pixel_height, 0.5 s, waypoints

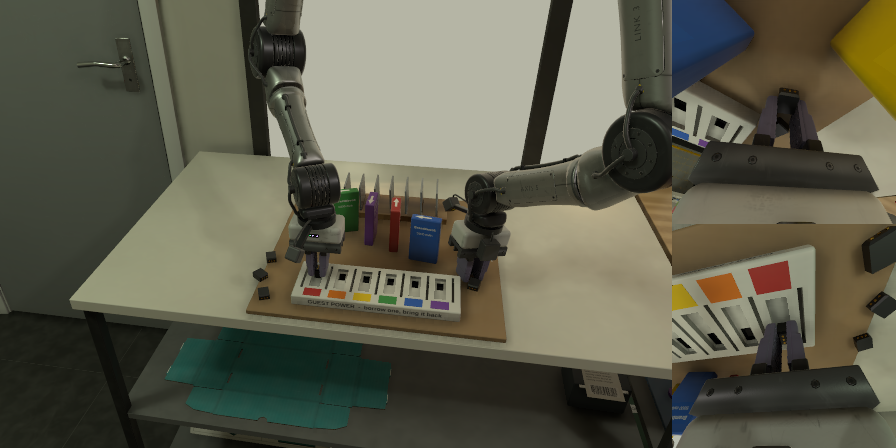R -40 645 859, 0 100 0, -99 0 17, 11. L 251 667 866, -12 99 -3, 96 12 23, 19. Base. Camera 692, -1 54 84, 100 1 0

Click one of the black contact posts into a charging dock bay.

R317265046500500500513 L471262039499527494481 B500500500
